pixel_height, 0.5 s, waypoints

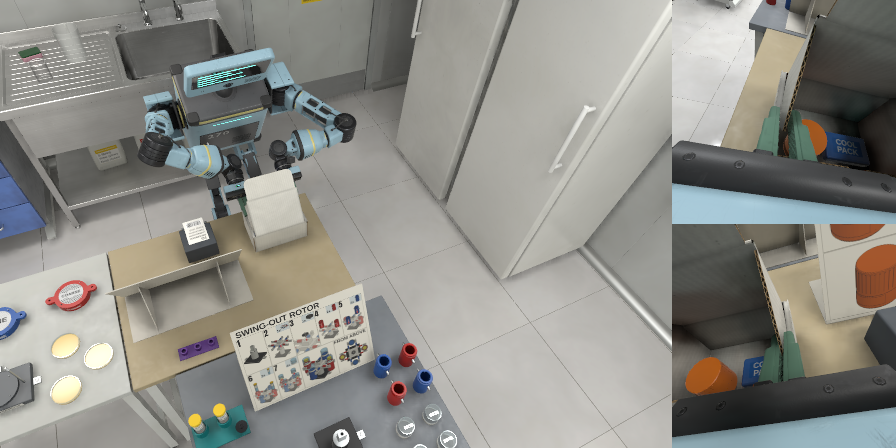R -282 1365 1136, 38 40 -83, -91 0 -41, 2. L -104 1365 1218, 36 47 -81, -91 -1 -41, 12. Base. Camera 1483, 4 78 62, 100 -5 0

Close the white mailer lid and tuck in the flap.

R246212117500500500498 L292190127500500500505 B500500500
